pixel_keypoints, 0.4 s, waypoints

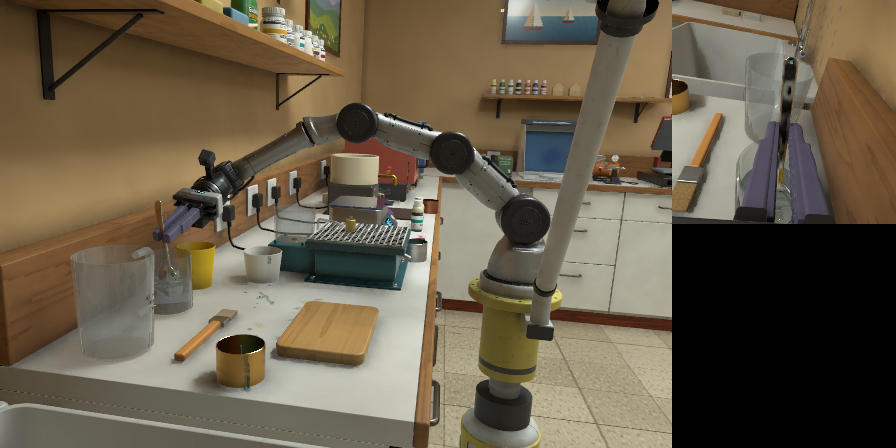R -287 18 906, -26 47 -84, -96 -17 20, 8. Camera 343, 3 -98 -20

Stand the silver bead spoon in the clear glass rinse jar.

R363479503335529505324525503
